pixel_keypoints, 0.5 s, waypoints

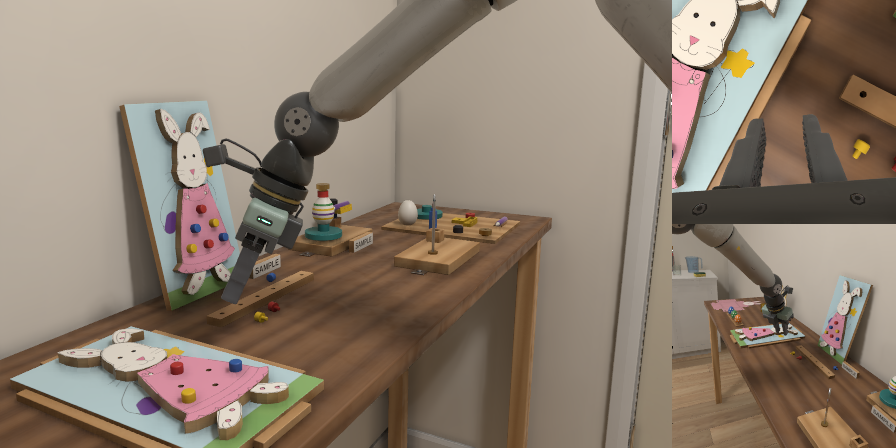R -128 80 765, -42 89 17, -4 -20 98, 28. Camera 1129, -1 -97 -23

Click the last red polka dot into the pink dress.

R421455620417586629440573611
